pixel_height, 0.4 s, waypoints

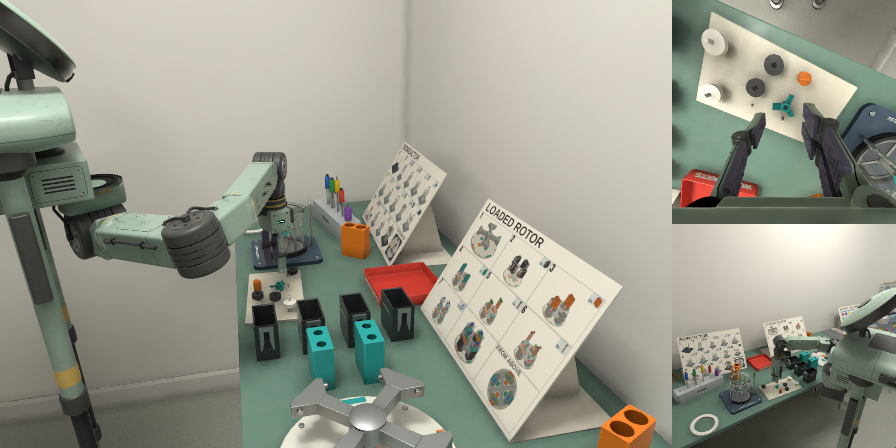R -163 537 1130, 0 100 0, -52 0 85, 47. Base. Camera 624, -1 36 93, 100 3 0

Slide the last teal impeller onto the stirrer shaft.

R277267069500500500500 B500500500
